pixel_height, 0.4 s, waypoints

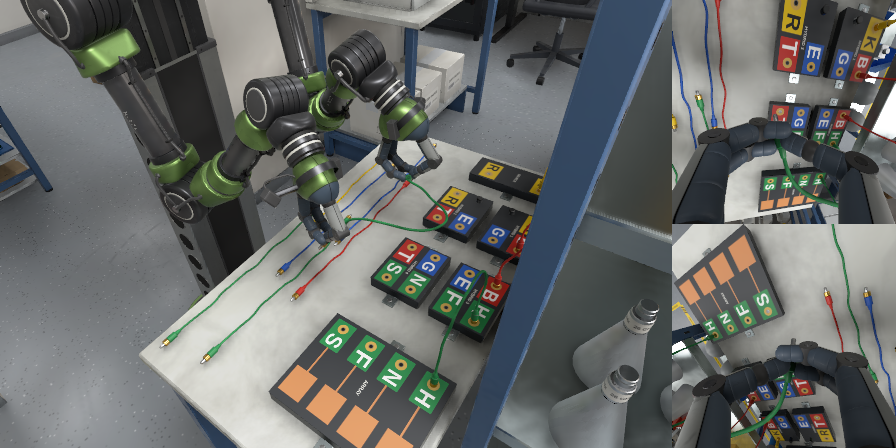R -48 522 512, 12 97 -20, -55 23 81, 0, tips 0 -3 127, 12 1 129, -12 16 131. L 106 522 668, 16 98 -14, 81 -21 -55, 0, tips 0 5 128, 12 -2 128, -12 -13 131. Base. Camera 689, -5 69 73, 100 7 0

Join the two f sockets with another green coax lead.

R339281137508521465500t500514489i500489493m500485493 L417219152466480508500t500492496i500505497m500516489 B500500500
